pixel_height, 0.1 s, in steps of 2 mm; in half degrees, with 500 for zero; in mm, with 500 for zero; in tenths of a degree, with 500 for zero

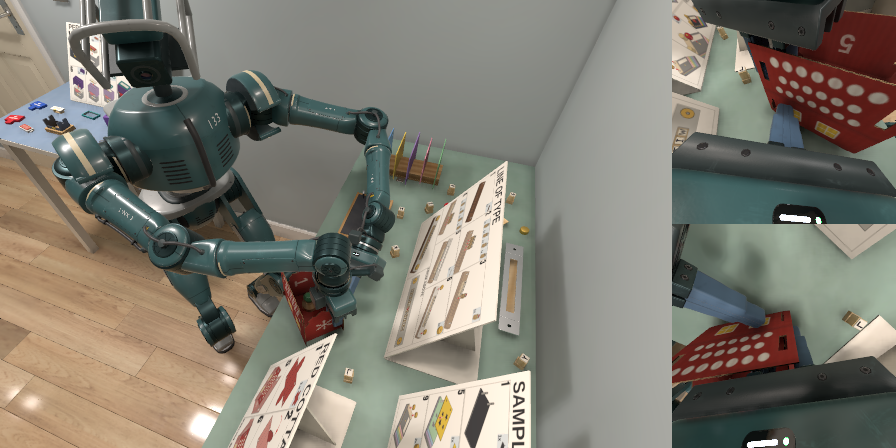R -9 708 393, 0 100 -1, 43 -1 -90, 20. L 10 719 435, -41 50 -76, -74 30 60, 0. Base. Camera 1551, -1 73 68, 100 1 0

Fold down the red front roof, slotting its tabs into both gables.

R333313424 L342299416 B500500500
